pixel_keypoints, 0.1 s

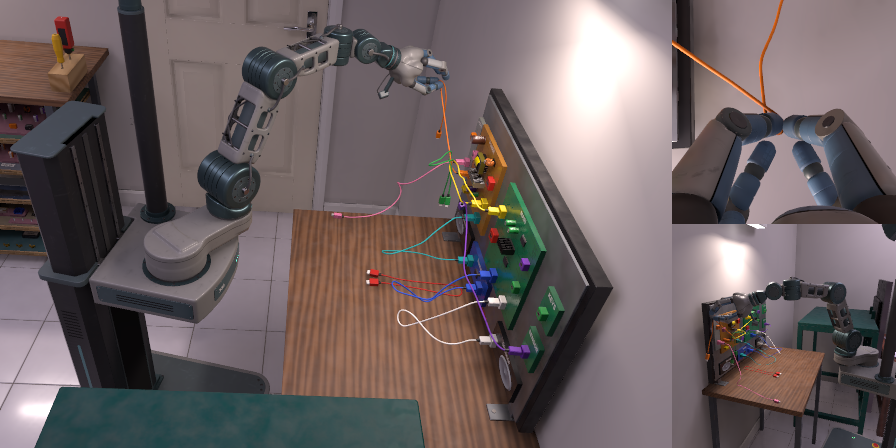R 280 -402 1562, 81 17 56, 7 -98 19, 21, tips 0 -14 159, 11 0 158, 0 26 158, -25 0 157. Base. Camera 1068, 9 -78 -62

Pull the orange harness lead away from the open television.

R568261500599289501600275499t500504499i496500498m500501500r499500500 B500500500
